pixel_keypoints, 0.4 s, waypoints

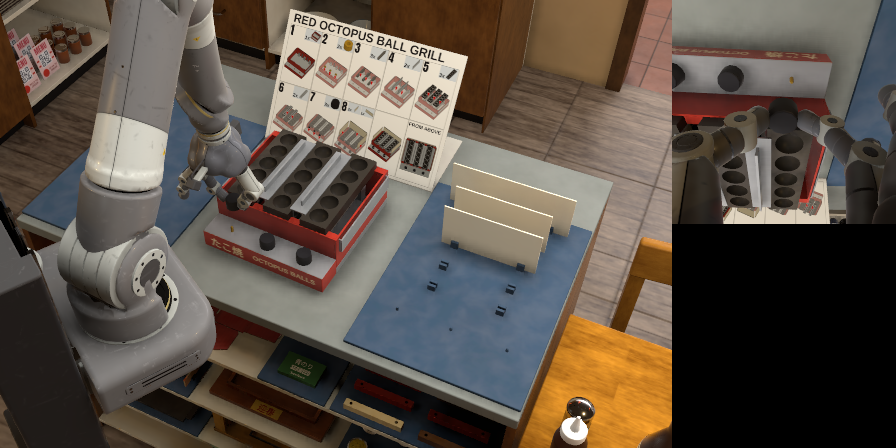R -202 -53 1666, 8 60 79, -88 -34 34, 23, tips 0 -25 175, 30 95 176, 0 22 177, -30 94 176. Base. Camera 2146, -1 -70 -72

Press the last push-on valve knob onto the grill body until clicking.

R382426525399487525388480522t500529488m500458478r500500500 B500500500
